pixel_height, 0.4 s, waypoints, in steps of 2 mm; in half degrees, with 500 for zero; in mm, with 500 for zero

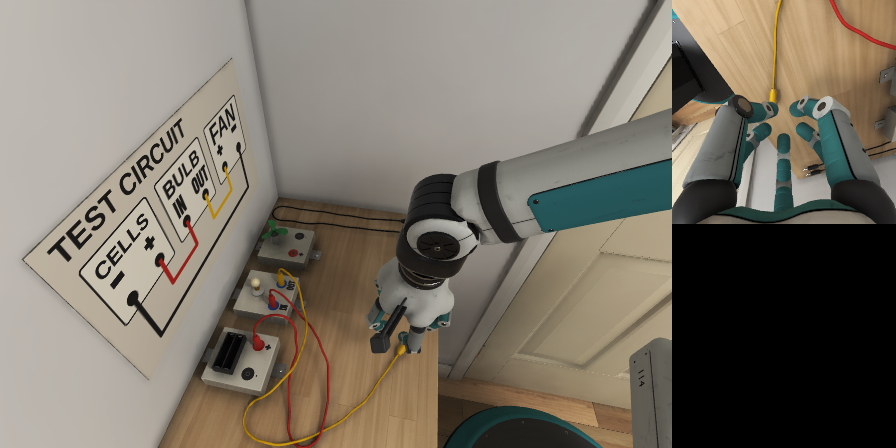R 99 506 277, -3 100 9, -3 -9 100, 33, tips 0 -25 147, 24 -8 147, 14 20 147, -15 20 146, -24 -8 146. Camera 1452, -1 72 69, 100 1 0

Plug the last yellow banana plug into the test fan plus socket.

R405339446497512491501t500500500i500500500m500500499r500500500l500500500
